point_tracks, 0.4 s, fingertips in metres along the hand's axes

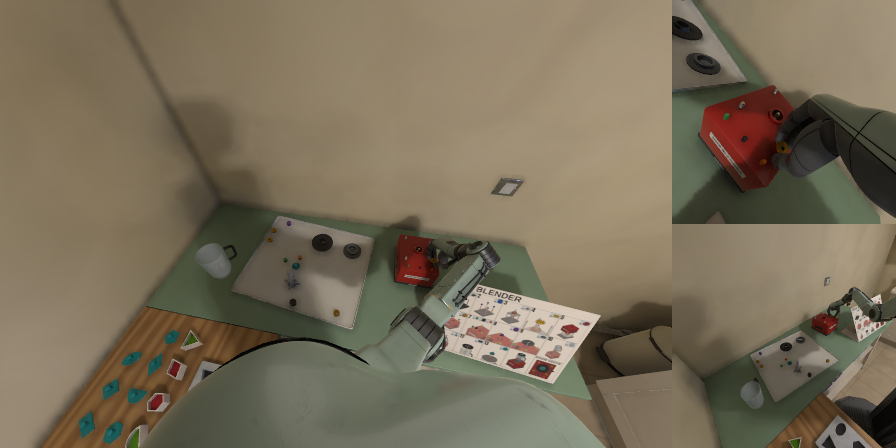R 408 152 930, 1 64 77, -15 -76 64, 18, tips 20 38 149, 30 75 150, 8 74 149, -14 52 67. Base. Head -29 49. Camera 953, 0 -65 -76
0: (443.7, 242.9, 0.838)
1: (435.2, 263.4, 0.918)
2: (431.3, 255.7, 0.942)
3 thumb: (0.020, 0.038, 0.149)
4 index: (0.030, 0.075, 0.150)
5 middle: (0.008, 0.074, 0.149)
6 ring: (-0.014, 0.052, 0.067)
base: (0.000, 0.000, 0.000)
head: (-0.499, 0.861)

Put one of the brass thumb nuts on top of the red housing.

0: (443.6, 243.0, 0.838)
1: (435.8, 264.8, 0.914)
2: (430.6, 254.5, 0.946)
3 thumb: (0.020, 0.032, 0.149)
4 index: (0.031, 0.082, 0.150)
5 middle: (0.008, 0.081, 0.150)
